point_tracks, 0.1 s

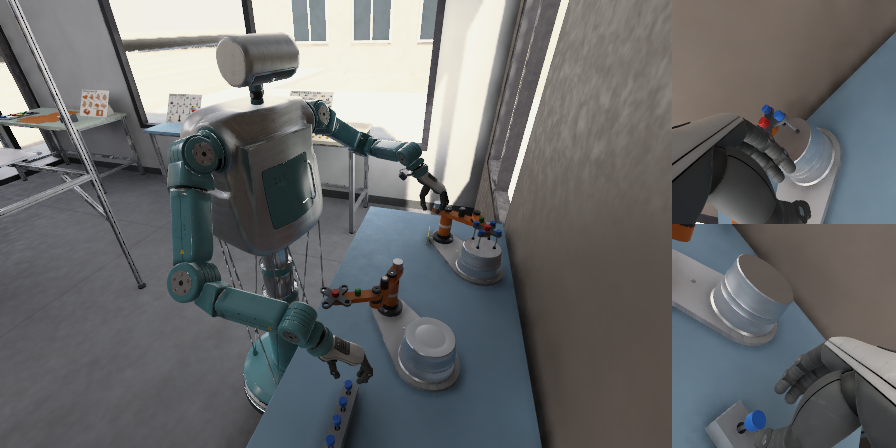R 30 369 797, 3 85 53, 100 1 -7, 40, tips 15 20 124, 21 74 125, 4 74 125. L 355 -57 1210, 3 85 52, -93 -17 33, 31, tips 15 -24 124, 22 -70 126, 4 -70 125. Base. Camera 852, -3 -85 -53
0: (347.0, 341.2, 0.734)
1: (335.1, 372.9, 0.799)
2: (359.5, 374.1, 0.795)
3: (0.015, 0.020, 0.124)
4: (0.021, 0.074, 0.125)
5: (0.004, 0.074, 0.125)
10: (435.0, 177.9, 1.147)
11: (423.6, 206.6, 1.218)
12: (437.7, 208.8, 1.202)
13: (0.015, -0.024, 0.124)
14: (0.022, -0.070, 0.126)
15: (0.004, -0.070, 0.125)
base: (0.000, 0.000, 0.000)

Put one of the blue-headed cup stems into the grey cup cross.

0: (347.0, 343.3, 0.738)
1: (335.8, 374.8, 0.803)
2: (358.8, 375.7, 0.799)
3: (0.015, 0.023, 0.124)
4: (0.021, 0.072, 0.125)
5: (0.004, 0.071, 0.125)
10: (434.9, 177.9, 1.147)
11: (423.5, 206.6, 1.218)
12: (437.7, 208.8, 1.201)
13: (0.015, -0.023, 0.124)
14: (0.021, -0.070, 0.126)
